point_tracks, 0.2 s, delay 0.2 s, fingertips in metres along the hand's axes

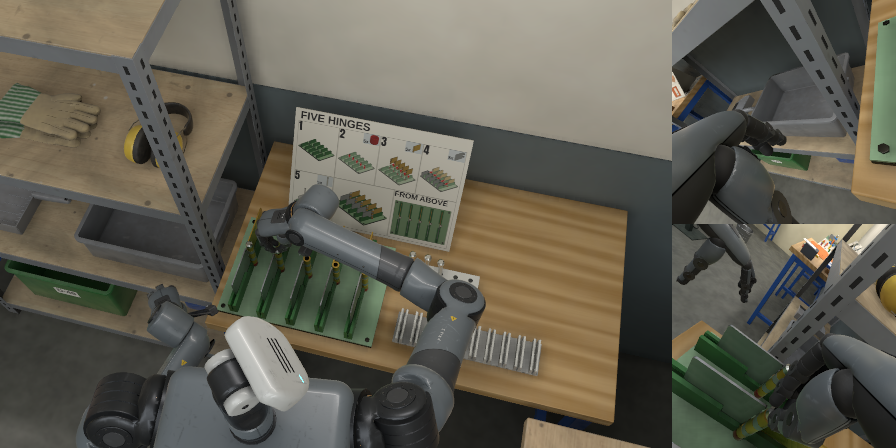R -137 52 1601, 3 50 86, -96 -21 15, 1, tips 17 37 123, 24 55 125, 6 54 125, -13 40 67. L -363 211 1605, 3 51 86, 48 75 -46, 96, tips 17 13 122, 29 -106 123, 6 -107 125, -18 -107 121. Base. Camera 1537, -3 -50 -86
0: (270.0, 219.1, 1.497)
1: (280.0, 246.6, 1.599)
2: (271.2, 244.6, 1.602)
3 thumb: (0.017, 0.037, 0.123)
4 index: (0.024, 0.055, 0.125)
5 middle: (0.006, 0.054, 0.125)
6 ring: (-0.013, 0.040, 0.067)
10: (165.4, 292.4, 1.501)
11: (187.3, 334.9, 1.578)
12: (168.5, 294.1, 1.631)
13 thumb: (0.017, 0.013, 0.122)
14 index: (0.029, -0.106, 0.123)
15 middle: (0.006, -0.107, 0.125)
16 ring: (-0.018, -0.107, 0.121)
base: (0.000, 0.000, 0.000)

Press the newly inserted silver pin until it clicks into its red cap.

0: (270.2, 219.8, 1.500)
1: (279.8, 247.1, 1.602)
2: (271.6, 245.3, 1.605)
3 thumb: (0.017, 0.041, 0.123)
4 index: (0.024, 0.051, 0.125)
5 middle: (0.006, 0.049, 0.124)
10: (165.5, 292.4, 1.501)
11: (187.4, 334.9, 1.578)
12: (168.6, 294.2, 1.631)
